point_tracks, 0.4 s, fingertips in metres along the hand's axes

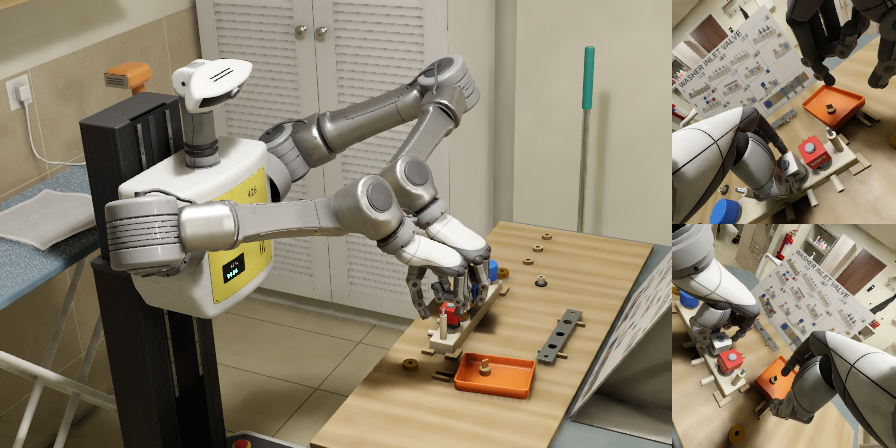R 172 139 1642, 9 90 42, 100 -7 -7, 23, tips 14 24 134, 17 78 136, 7 47 80, -10 43 71. L 226 130 1776, 9 91 40, -88 -12 46, 24, tips 14 -21 134, 16 -75 135, 7 -47 76, -11 -43 67. Base. Camera 954, -6 -91 -42
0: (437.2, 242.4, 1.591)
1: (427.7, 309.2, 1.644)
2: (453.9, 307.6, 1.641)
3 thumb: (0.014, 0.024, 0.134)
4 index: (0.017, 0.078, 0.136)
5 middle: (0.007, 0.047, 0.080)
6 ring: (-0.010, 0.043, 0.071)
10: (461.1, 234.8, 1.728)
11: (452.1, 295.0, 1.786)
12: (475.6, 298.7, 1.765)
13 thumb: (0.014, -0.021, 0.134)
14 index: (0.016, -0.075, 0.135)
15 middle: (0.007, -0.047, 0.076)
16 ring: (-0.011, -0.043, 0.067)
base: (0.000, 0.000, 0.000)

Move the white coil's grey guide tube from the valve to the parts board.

0: (437.1, 242.3, 1.591)
1: (429.6, 309.0, 1.643)
2: (452.0, 307.7, 1.641)
3 thumb: (0.015, 0.028, 0.134)
4 index: (0.016, 0.073, 0.136)
10: (461.1, 229.7, 1.724)
11: (455.9, 290.7, 1.778)
12: (471.7, 293.2, 1.765)
13 thumb: (0.014, -0.030, 0.133)
14 index: (0.017, -0.067, 0.134)
15 middle: (0.007, -0.047, 0.072)
16 ring: (-0.011, -0.044, 0.063)
